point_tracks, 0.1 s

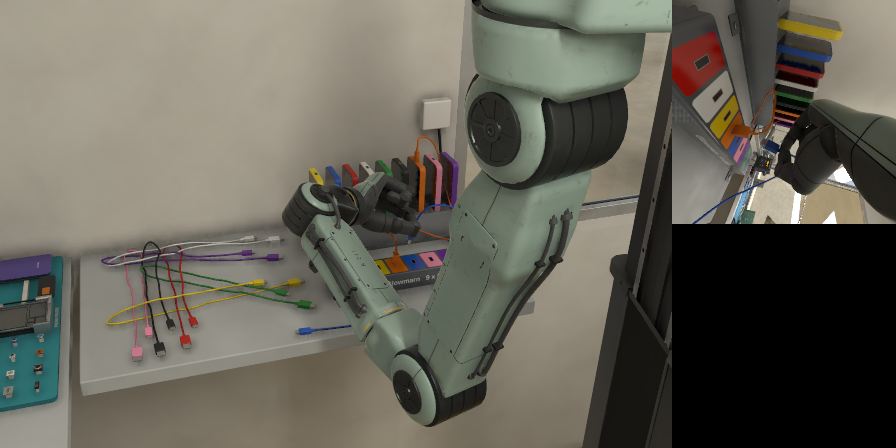R 148 -2 1373, 90 30 30, -9 -55 83, 0, tips 23 49 129, 25 62 131, 8 54 76, -14 51 67. Camera 1612, -1 -88 -47
0: (357.9, 200.4, 1.337)
1: (419.5, 224.7, 1.365)
2: (417.4, 218.5, 1.382)
3: (0.023, 0.049, 0.129)
4: (0.025, 0.062, 0.131)
5: (0.008, 0.054, 0.076)
6: (-0.014, 0.051, 0.067)

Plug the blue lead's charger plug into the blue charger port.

0: (361.8, 213.7, 1.350)
1: (423.9, 234.6, 1.378)
2: (421.7, 228.3, 1.394)
3: (0.028, 0.078, 0.107)
4: (0.032, 0.035, 0.108)
6: (-0.014, 0.051, 0.068)
